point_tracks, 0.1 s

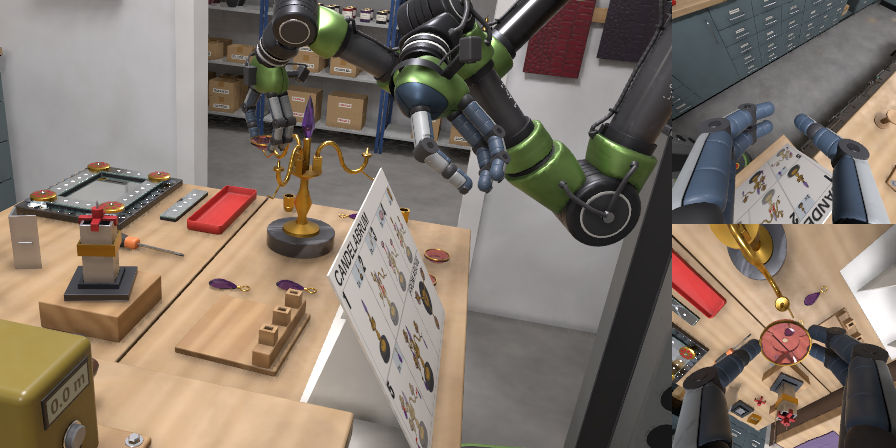R -129 -158 1160, -8 91 41, 66 36 -66, 50, tips 0 -34 145, 12 34 146, -12 34 146. L 151 -52 687, 38 87 -31, -84 18 -52, 22, tips 0 20 146, 12 -19 147, -12 -19 147. Base. Camera 602, 9 -91 -39
0: (266.6, 71.2, 1.110)
1: (253.4, 132.0, 1.183)
2: (276.1, 142.2, 1.137)
3: (0.000, -0.034, 0.145)
4: (0.012, 0.034, 0.146)
5: (-0.012, 0.034, 0.146)
10: (427.1, 86.4, 0.724)
11: (459.8, 177.9, 0.676)
12: (487.8, 172.5, 0.698)
13: (0.000, 0.020, 0.146)
14: (0.012, -0.019, 0.147)
15: (-0.012, -0.019, 0.147)
base: (0.000, 0.000, 0.000)

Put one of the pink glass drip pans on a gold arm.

0: (274.4, 76.1, 1.127)
1: (263.6, 136.6, 1.196)
2: (281.6, 144.8, 1.159)
3: (0.000, -0.028, 0.144)
4: (0.012, 0.028, 0.145)
5: (-0.012, 0.028, 0.146)
10: (427.2, 86.3, 0.724)
11: (460.0, 177.8, 0.676)
12: (488.0, 172.4, 0.698)
